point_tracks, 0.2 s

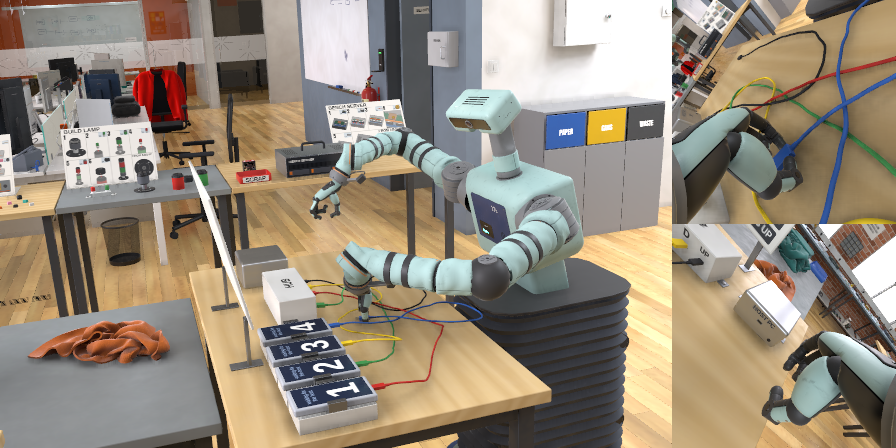R -30 -14 2079, 6 96 28, -96 13 -25, 14, tips 14 21 90, 14 58 91, 6 36 62. L 71 231 1672, 6 97 22, -3 22 -97, 4, tips 15 -27 90, 15 -50 92, 5 -38 53. Base. Camera 696, -5 -96 -28
0: (322.4, 178.9, 2.046)
1: (330.5, 217.6, 2.083)
2: (319.5, 219.1, 2.074)
3: (0.014, 0.021, 0.090)
4: (0.014, 0.058, 0.091)
5: (0.006, 0.036, 0.062)
10: (362.2, 271.6, 1.645)
11: (364.7, 321.6, 1.660)
12: (364.6, 318.0, 1.684)
13: (0.015, -0.027, 0.090)
14: (0.015, -0.050, 0.092)
15: (0.005, -0.038, 0.053)
base: (0.000, 0.000, 0.000)

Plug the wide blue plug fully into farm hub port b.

0: (322.5, 178.8, 2.045)
1: (330.5, 217.5, 2.083)
2: (319.6, 219.0, 2.074)
3: (0.014, 0.020, 0.090)
10: (362.6, 273.9, 1.646)
11: (365.1, 323.6, 1.662)
12: (365.0, 320.6, 1.682)
13: (0.016, -0.042, 0.085)
14: (0.019, -0.033, 0.080)
